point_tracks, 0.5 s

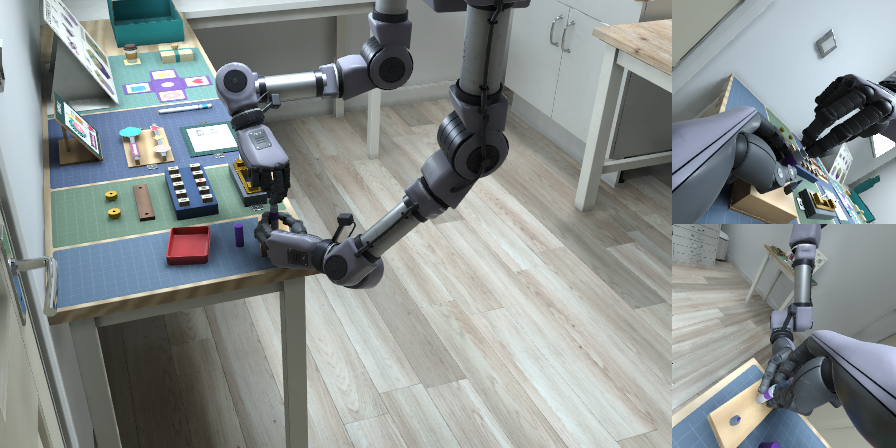R -121 -56 1467, -1 85 53, 57 44 -69, 4, tips 15 38 123, 21 57 125, 5 57 125, -12 41 58, -27 38 54. L -121 -12 1486, -34 -50 79, 94 -17 29, 10, tips 15 -34 124, 21 -58 125, 5 -59 125, -12 -43 55, -28 -40 51. Base. Camera 854, 1 -85 -53
0: (270.7, 137.8, 1.404)
1: (269.7, 191.4, 1.476)
2: (276.1, 196.5, 1.459)
3: (0.015, 0.038, 0.123)
4: (0.021, 0.057, 0.125)
5: (0.005, 0.057, 0.125)
6: (-0.012, 0.041, 0.058)
7: (-0.027, 0.038, 0.054)
10: (291.2, 249.6, 1.390)
11: (280.7, 215.8, 1.490)
12: (266.1, 218.4, 1.481)
13: (0.015, -0.034, 0.124)
14: (0.021, -0.058, 0.125)
15: (0.005, -0.059, 0.125)
16: (-0.012, -0.043, 0.055)
17: (-0.028, -0.040, 0.051)
base: (0.000, 0.000, 0.000)

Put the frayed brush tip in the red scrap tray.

0: (269.9, 136.9, 1.403)
1: (268.8, 191.6, 1.472)
2: (277.1, 194.4, 1.462)
3: (0.016, 0.046, 0.121)
4: (0.021, 0.051, 0.123)
5: (0.005, 0.053, 0.123)
6: (-0.012, 0.043, 0.056)
7: (-0.027, 0.039, 0.052)
10: (291.4, 250.3, 1.390)
11: (278.5, 217.0, 1.488)
12: (268.7, 218.7, 1.482)
13: (0.019, -0.061, 0.113)
14: (0.020, -0.045, 0.120)
15: (0.005, -0.047, 0.120)
16: (-0.012, -0.043, 0.056)
17: (-0.027, -0.040, 0.050)
